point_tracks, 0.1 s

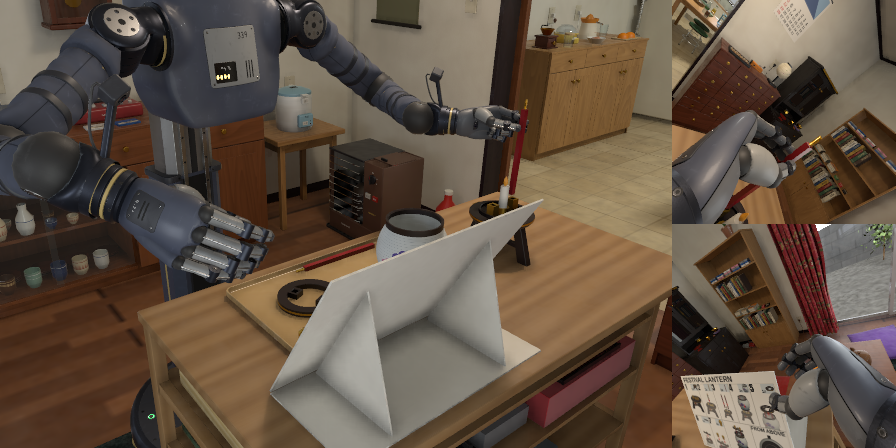R -97 9 685, 73 25 64, 56 34 -76, 34, tips 15 23 125, 21 71 125, 4 71 125, -12 72 122, -28 74 109. L 386 -206 1276, 60 38 -71, -80 28 -53, 5, tips 15 -35 124, 24 -55 126, 6 -54 125, -10 -43 56, -22 -42 51. Base. Camera 618, 1 -91 -41
0: (152.3, 202.3, 0.608)
1: (239.4, 222.6, 0.706)
2: (260.7, 239.2, 0.665)
3: (0.015, 0.023, 0.125)
4: (0.021, 0.071, 0.125)
5: (0.004, 0.071, 0.125)
6: (-0.012, 0.072, 0.122)
7: (-0.028, 0.074, 0.109)
10: (474.9, 110.6, 1.360)
11: (514.2, 126.2, 1.269)
12: (521.9, 123.9, 1.282)
13: (0.015, -0.035, 0.124)
14: (0.024, -0.055, 0.126)
15: (0.006, -0.054, 0.125)
16: (-0.010, -0.043, 0.056)
17: (-0.022, -0.042, 0.051)
base: (0.000, 0.000, 0.000)

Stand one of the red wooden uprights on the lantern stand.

0: (152.1, 202.7, 0.608)
1: (239.1, 222.8, 0.706)
2: (260.6, 239.5, 0.665)
3: (0.015, 0.022, 0.125)
7: (-0.027, 0.074, 0.109)
10: (474.2, 113.0, 1.361)
11: (515.0, 127.9, 1.272)
12: (521.0, 125.9, 1.282)
13: (0.017, -0.050, 0.119)
14: (0.022, -0.049, 0.124)
15: (0.005, -0.046, 0.120)
17: (-0.021, -0.041, 0.051)
